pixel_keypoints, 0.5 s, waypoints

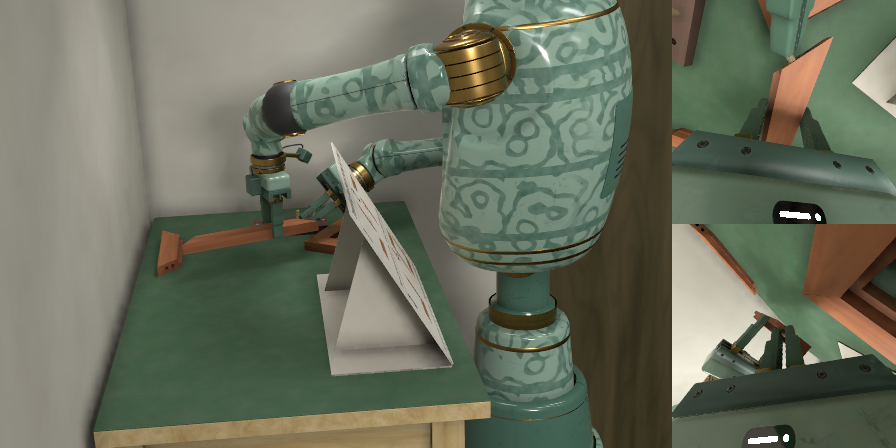R -58 -12 2130, -76 59 -27, 61 79 2, 6. L -126 7 2087, 4 94 34, 40 29 -87, 44. Base. Camera 765, -5 -94 -33

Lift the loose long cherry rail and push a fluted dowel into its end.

R514440498467485498473497498 L433418500441510502432498498 B500500500
